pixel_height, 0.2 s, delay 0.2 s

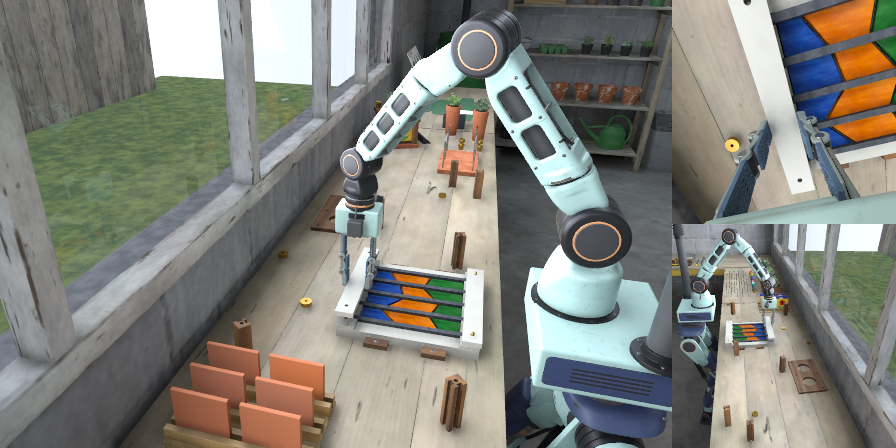R 55 631 1029, -1 100 0, 97 1 -26, 39. Base. Camera 708, 0 43 90, 100 -1 0

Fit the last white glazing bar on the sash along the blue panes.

R356282062500500500491 B500500500
